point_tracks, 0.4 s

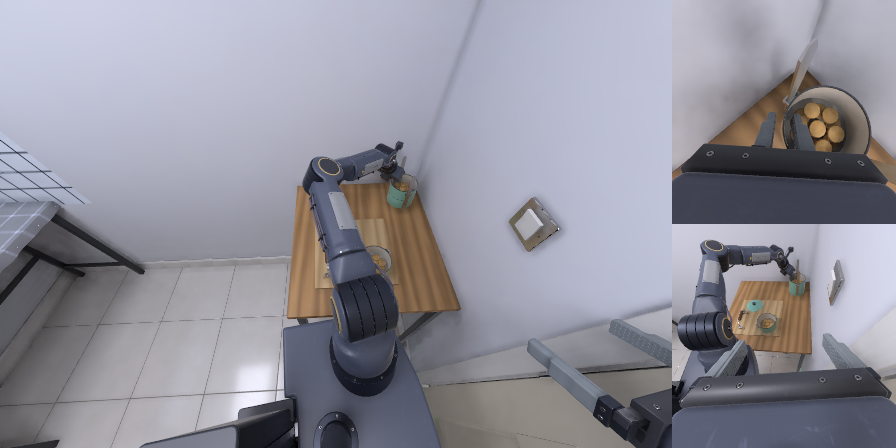R 309 147 280, -13 -28 95, 98 -16 9, 110. L 259 -206 1003, 39 17 90, 72 55 -42, 24. Base. Head 80 53. Camera 775, 0 -60 -80
0: (775.3, 466.6, 0.165)
1: (535.7, 351.9, 0.274)
2: (627.4, 329.9, 0.286)
10: (388.1, 166.2, 0.894)
11: (396.8, 179.3, 0.994)
12: (388.8, 174.8, 1.012)
base: (0.000, 0.000, 0.000)
head: (1.403, 0.921)

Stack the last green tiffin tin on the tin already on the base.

0: (775.5, 466.8, 0.165)
1: (535.8, 351.9, 0.274)
2: (627.6, 329.9, 0.286)
10: (388.2, 165.5, 0.892)
11: (397.1, 178.7, 0.991)
12: (388.9, 174.2, 1.009)
